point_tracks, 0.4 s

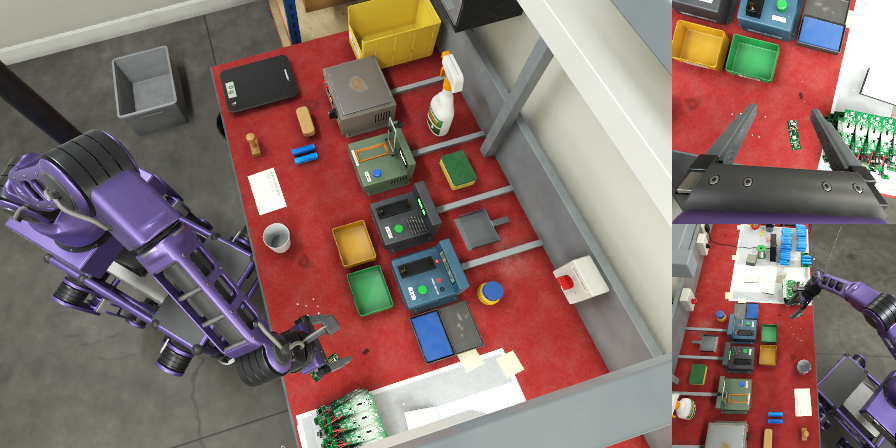R 0 238 807, 45 14 88, 43 83 -35, 80. Camera 958, -5 -37 -93
0: (304.8, 346.5, 0.701)
1: (324.6, 316.1, 0.824)
2: (345.4, 361.5, 0.790)

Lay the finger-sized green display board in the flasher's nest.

0: (295.5, 369.1, 0.698)
1: (308.2, 336.6, 0.825)
2: (335.5, 378.3, 0.792)
